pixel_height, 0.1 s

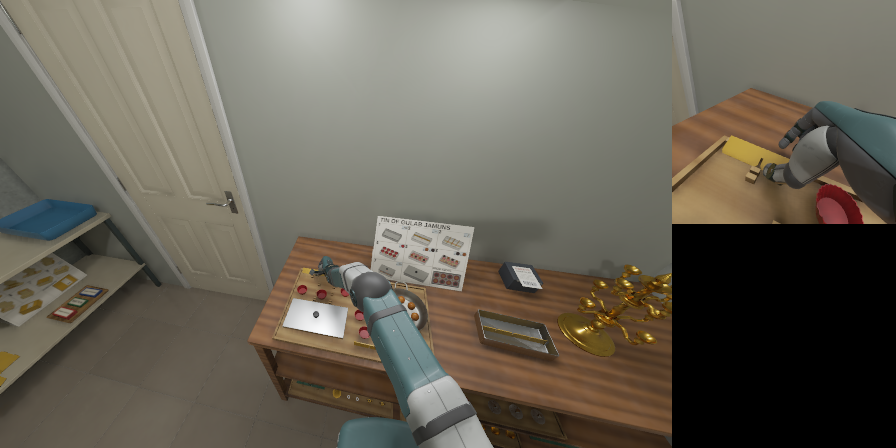R -87 864 719, -48 85 23, 20 -15 97, 17, tips 17 24 124, 15 69 125, 7 43 74. Base. Camera 890, 0 62 78, 100 0 0

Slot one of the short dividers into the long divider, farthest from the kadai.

R318269022499500499499t495501501i500500500m500500500 B500500500
